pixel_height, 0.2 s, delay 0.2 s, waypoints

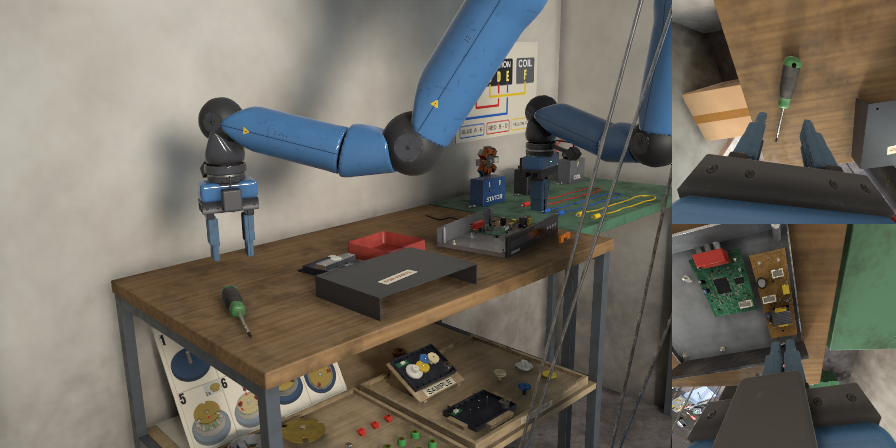R 475 352 1536, 0 100 0, 66 0 75, 8. L -193 306 1081, 0 100 0, 94 0 33, 48. Base. Camera 427, -1 24 97, 100 4 0

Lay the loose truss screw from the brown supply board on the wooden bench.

R530201082500502500497 L231250121 B500500500
